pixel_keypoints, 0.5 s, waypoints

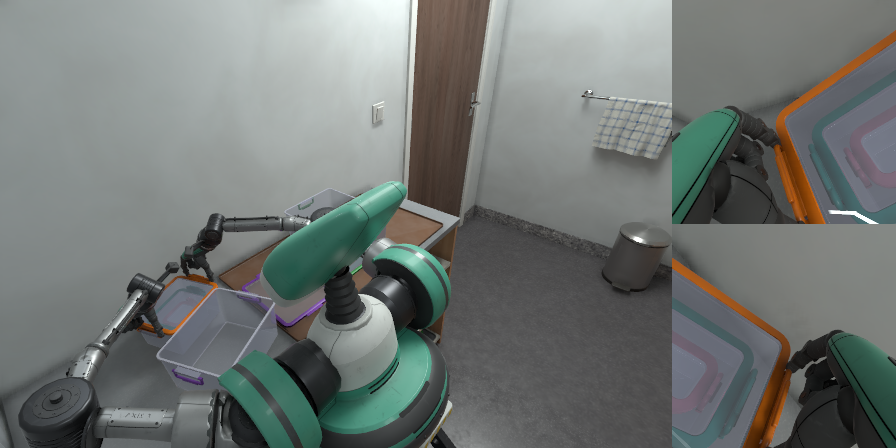R -445 169 1181, 5 86 50, -93 -14 33, 53, tips 12 1 124, 14 94 125, 7 44 71, -10 40 63, -21 39 57. L -522 288 1009, 8 82 57, 94 13 -32, 55, tips 12 1 125, 14 -94 126, 7 -44 69, -10 -40 61, -21 -40 55. Base. Camera 866, -6 -84 -54

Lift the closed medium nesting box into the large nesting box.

R350514479367564482352560478t504519500i502480501m500500495r500500495l500501497 L289589476315640480298633476t503484501i502517501m500499495r500498496l500499496 B500500500
